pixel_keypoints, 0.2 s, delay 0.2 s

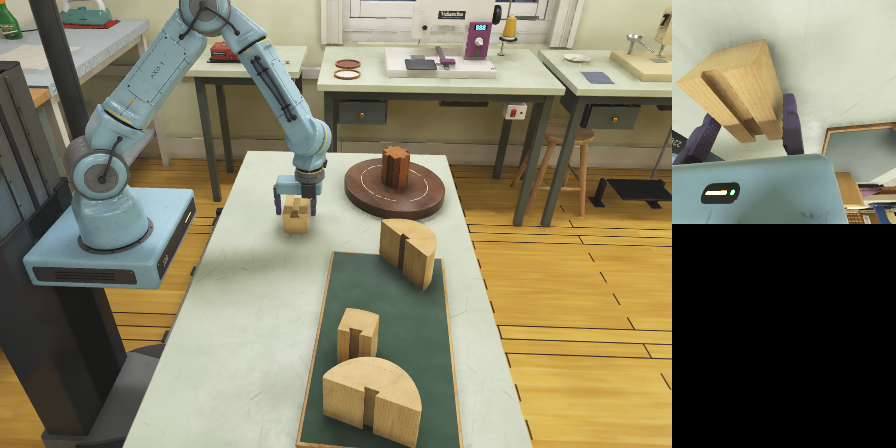R -61 -33 1221, 0 82 57, 100 3 -4, 72. Base. Camera 1558, 0 -82 -57

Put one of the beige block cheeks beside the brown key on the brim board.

R471441460455482492493484493
